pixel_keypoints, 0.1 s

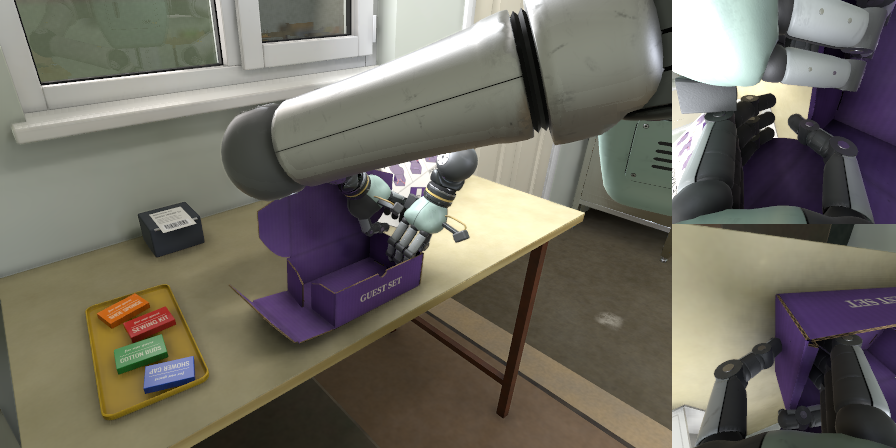R 145 78 941, -38 85 37, -64 4 -76, 4, tips 0 -10 143, 23 14 144, 0 12 145, -23 10 145. L 114 -7 971, 49 44 75, -60 79 -7, 15, tips 0 14 143, 23 -18 147, 0 -18 147, -23 -18 146. Base. Camera 544, -2 -89 -46

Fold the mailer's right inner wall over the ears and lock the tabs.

R592483501569554498565556503t500509497i500490495m500492496r500486493 L526464506544514505555493505t500507503i500500500m500500500r500500500 B500500500
